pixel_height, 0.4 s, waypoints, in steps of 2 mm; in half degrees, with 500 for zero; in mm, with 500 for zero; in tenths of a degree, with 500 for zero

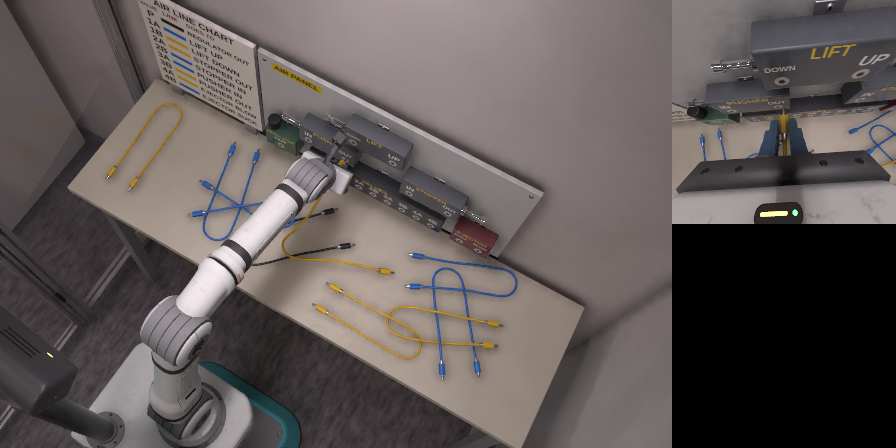R 60 1396 720, 31 78 54, 86 0 -50, 13. Base. Camera 2536, 4 92 39, 100 -4 0

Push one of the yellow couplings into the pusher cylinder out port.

R332174539497500502487 B500500500
